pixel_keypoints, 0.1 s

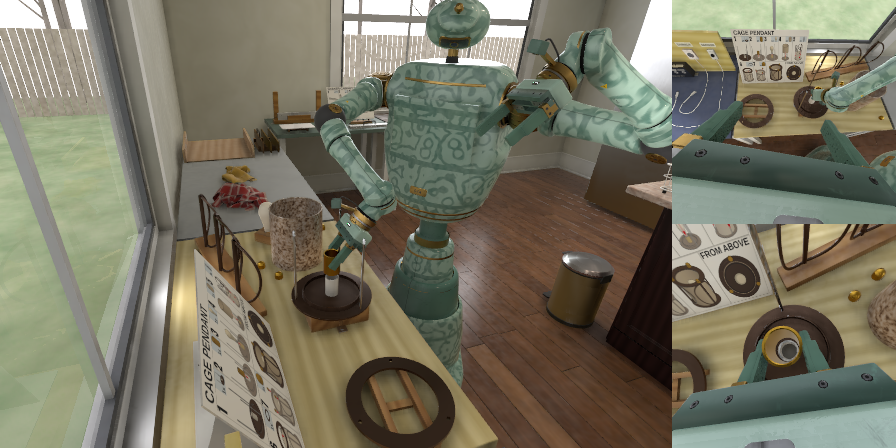R -13 95 1003, -60 78 18, -31 -43 84, 43. L 308 -174 728, -73 66 17, -11 -36 93, 110. Base. Camera 698, 2 -89 -45

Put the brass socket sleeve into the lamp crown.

R522503503497562507492547499 L709296500
